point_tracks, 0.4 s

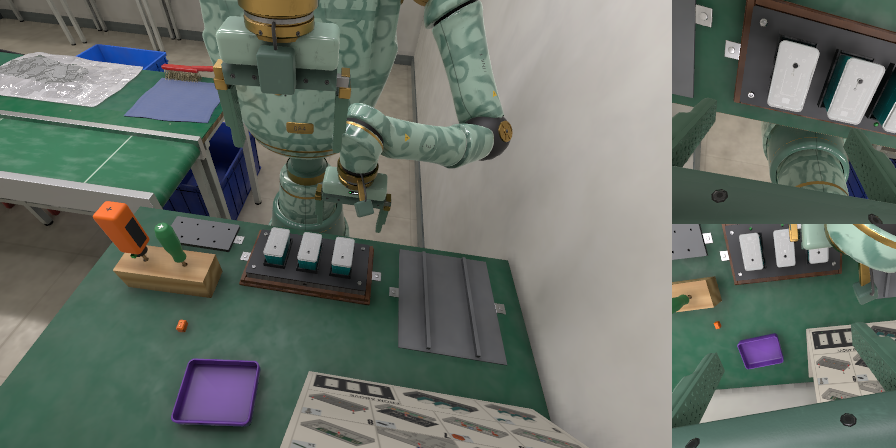R -59 -107 377, -6 64 76, 100 5 3, 110. L 28 -5 626, -6 63 77, -99 -14 4, 110. Base. Camera 636, 5 -64 -76
0: (279.3, 26.5, 0.285)
1: (234.2, 133.6, 0.375)
2: (339.7, 139.9, 0.379)
10: (355.1, 176.8, 0.533)
11: (317.4, 216.0, 0.628)
12: (380.1, 225.0, 0.623)
base: (0.000, 0.000, 0.000)

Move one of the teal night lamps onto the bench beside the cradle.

0: (279.0, 25.7, 0.285)
1: (234.1, 133.0, 0.375)
2: (339.5, 139.3, 0.379)
10: (352.2, 187.0, 0.538)
11: (324.8, 225.7, 0.633)
12: (367.8, 232.2, 0.628)
